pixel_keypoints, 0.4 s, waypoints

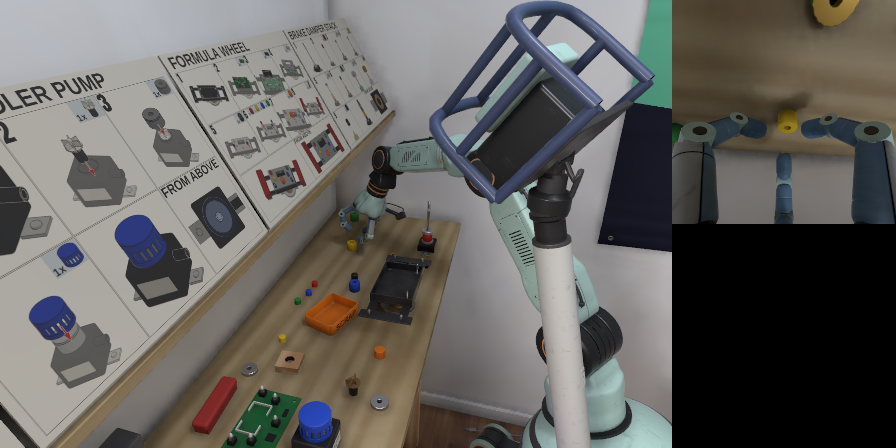R 62 32 1413, -32 79 52, -69 19 -70, 42, tips 0 -29 132, 25 14 133, -25 14 132. Base. Camera 691, -4 -90 -43

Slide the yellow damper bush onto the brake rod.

R524471509521521503509527509t500500500i500500500m500500500
